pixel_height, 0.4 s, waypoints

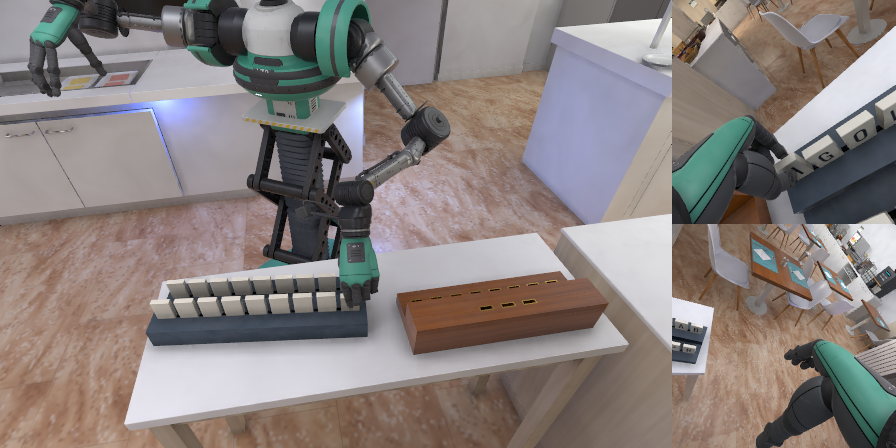R -551 264 810, 0 100 0, -40 0 -92, 96, tips 15 -12 123, 21 106 124, 4 106 125, -13 107 122, -28 104 102. L 4 638 517, 0 100 0, -2 0 100, 2, tips 15 -33 125, 16 -58 126, 6 -43 74, -10 -40 66, -21 -39 60. Base. Camera 731, -3 64 77, 100 4 0

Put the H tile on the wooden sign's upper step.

R078079466 L350293105500500500498t501489496i502511496m500500497r500500497l500500497 B500500500
